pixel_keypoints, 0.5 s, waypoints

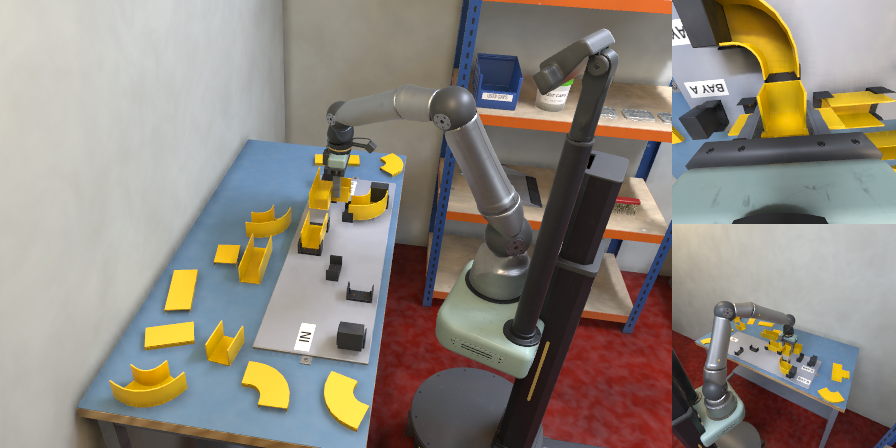R 7 -105 1668, -3 82 57, -16 56 -81, 53. Base. Camera 980, 3 -82 -58

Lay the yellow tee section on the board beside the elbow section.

R503401509502447507499464511 B500500500
